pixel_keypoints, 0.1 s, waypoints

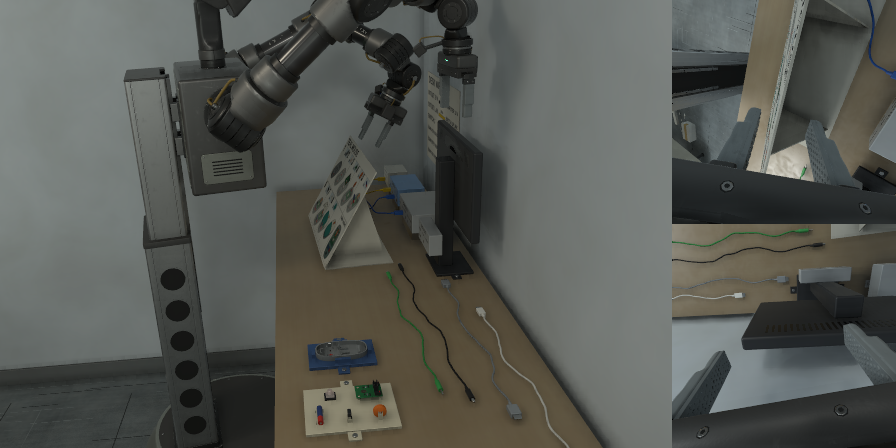R 274 -269 1475, 4 93 37, -26 -34 90, 110. L 99 -245 1854, -45 86 26, 88 37 28, 45. Base. Camera 755, -4 -93 -37

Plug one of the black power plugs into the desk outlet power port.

R619243501630331501606316501 L552316500543379500523365500 B500500500
